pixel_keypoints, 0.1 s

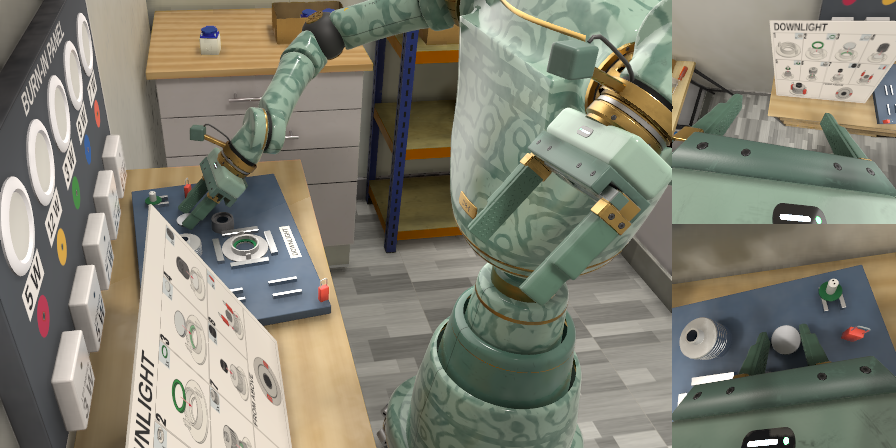R -269 -18 1203, -68 70 22, -32 -56 77, 43. L 140 23 531, -64 75 19, -13 -35 93, 110. Base. Camera 722, 3 -82 -58

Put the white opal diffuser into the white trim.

R395414500354497503350471498 L778369500 B500500500
